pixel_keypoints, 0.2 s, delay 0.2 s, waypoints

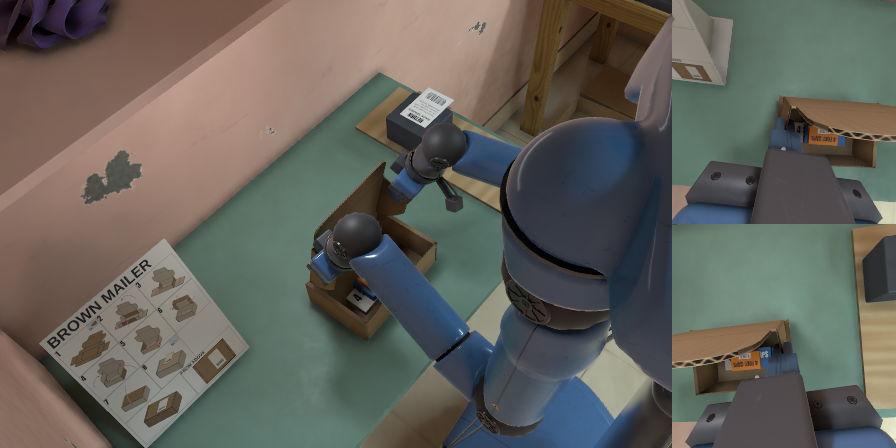R 123 -61 1275, -25 32 91, 59 -70 40, 2. L -19 84 1189, -23 29 93, 72 -60 36, 2. Base. Camera 1195, -10 -58 -81

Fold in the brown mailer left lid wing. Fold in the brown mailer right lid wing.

R607470512569481510574473508 L540583521509579513504588514 B500500500
